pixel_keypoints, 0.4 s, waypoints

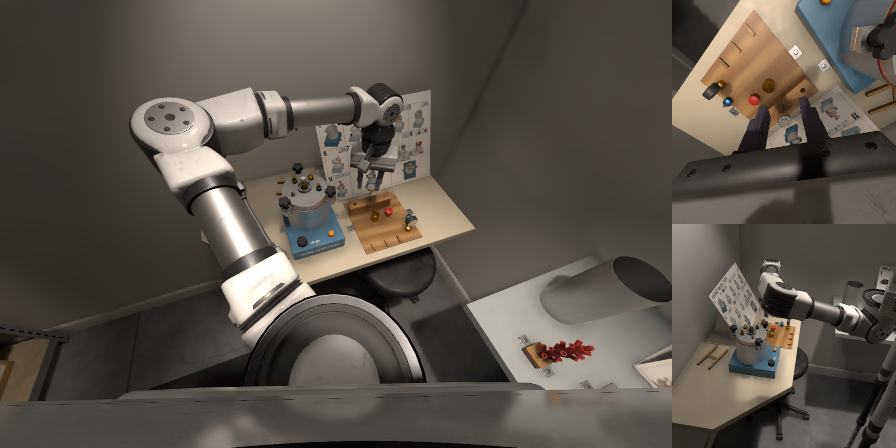R 93 -111 637, 0 58 82, -98 -15 10, 38. Base. Head -1 55. Camera 625, 0 -57 -82

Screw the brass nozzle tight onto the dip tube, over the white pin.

R549421609550463601531465587 B500500500 E500500
